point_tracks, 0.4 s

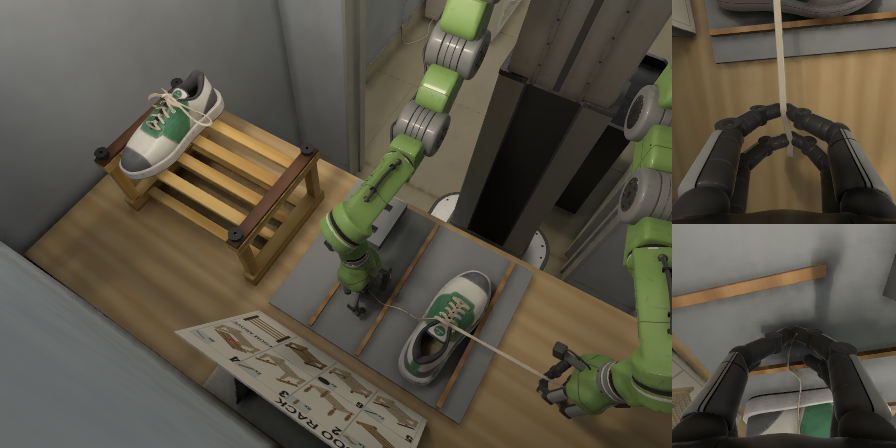R 68 151 1055, 20 58 79, 67 -67 32, 0, tips 18 3 145, 18 14 147, -18 31 146, -18 -37 146. L 394 292 864, -17 35 92, 63 -68 38, 0, tips 19 4 145, 18 -8 145, -18 0 139, -18 11 145. Base. Camera 1024, -4 -49 -87
0: (357.1, 263.8, 0.960)
1: (363.1, 294.9, 1.051)
2: (369.1, 288.4, 1.058)
3: (0.018, 0.003, 0.145)
4: (0.018, 0.014, 0.147)
5: (-0.018, 0.031, 0.146)
6: (-0.018, -0.037, 0.146)
10: (598.9, 382.4, 0.753)
11: (556.5, 381.2, 0.867)
12: (551.4, 390.1, 0.860)
13: (0.019, 0.004, 0.145)
14: (0.018, -0.008, 0.145)
15: (-0.018, 0.000, 0.139)
16: (-0.018, 0.011, 0.145)
base: (0.000, 0.000, 0.000)

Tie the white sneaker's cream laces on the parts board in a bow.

0: (358.3, 268.0, 0.956)
1: (362.8, 297.5, 1.050)
2: (370.1, 292.2, 1.054)
3: (0.018, 0.012, 0.141)
4: (0.018, 0.002, 0.143)
6: (-0.018, -0.038, 0.146)
10: (599.2, 382.5, 0.753)
11: (556.7, 381.3, 0.867)
12: (551.6, 390.2, 0.860)
13: (0.019, 0.002, 0.143)
14: (0.018, -0.001, 0.142)
15: (-0.018, 0.003, 0.137)
16: (-0.018, 0.006, 0.143)
